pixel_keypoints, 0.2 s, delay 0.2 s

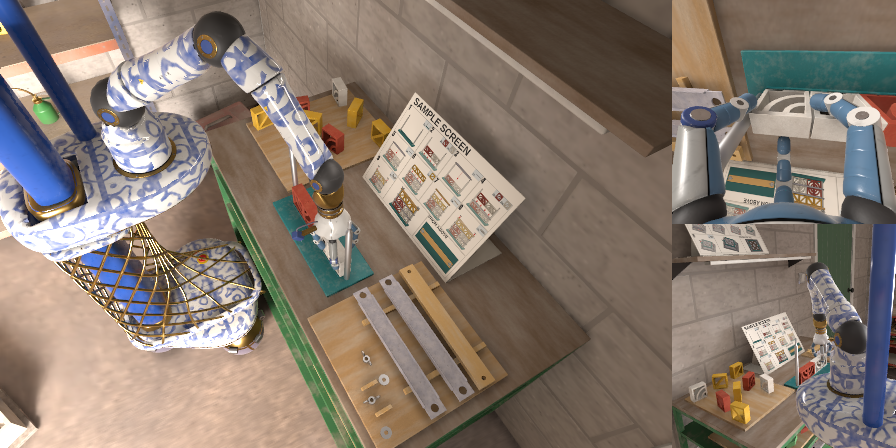R 0 68 1075, 8 67 74, 3 -75 67, 67, tips 0 -43 147, 36 21 147, -35 20 148. Base. Camera 992, 0 -58 -81

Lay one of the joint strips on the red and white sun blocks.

R493484483497552487498515483t500502500i500500500m499500499 B500500500
